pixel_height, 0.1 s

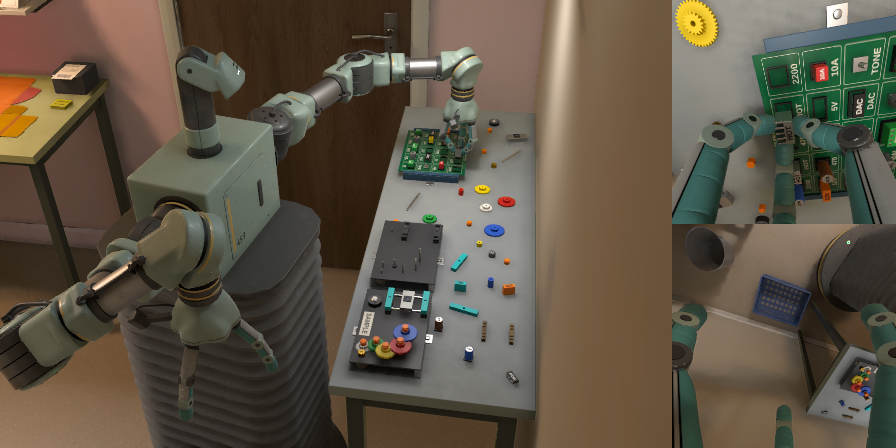R -213 843 806, 0 100 0, 38 0 92, 142, tips 0 -82 147, 71 41 147, -71 41 147. L 286 1099 1846, -1 100 -2, -99 -1 -17, 16, tips 0 16 146, 14 -8 147, -14 -7 146. Base. Camera 1164, -3 59 81, 100 4 0

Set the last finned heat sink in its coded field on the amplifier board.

R214369321500500500500t500500500 L458150050500497500485t500495498i496504498m503502499 B500500500
